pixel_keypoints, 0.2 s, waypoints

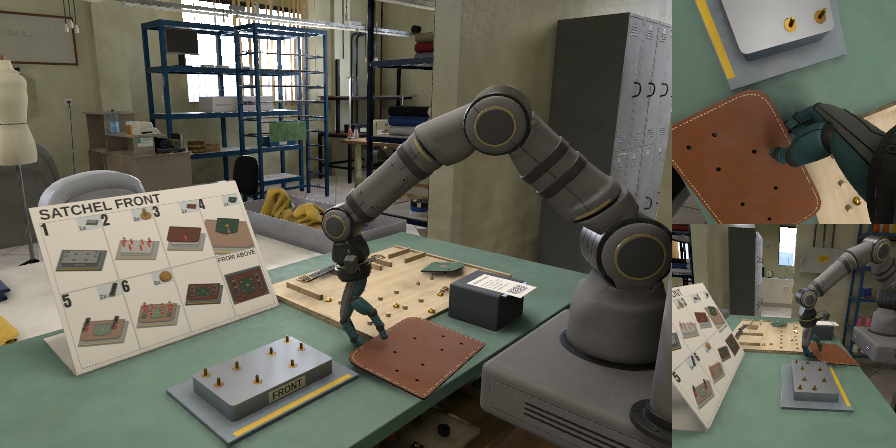R 77 203 925, 70 70 -12, -61 67 43, 20, tips 13 31 104, 18 64 105, 3 63 105. Base. Camera 450, -1 -97 -24

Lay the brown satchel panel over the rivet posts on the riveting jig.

R494596499552651493536676495t500500501i500500500m501506501 B500499500
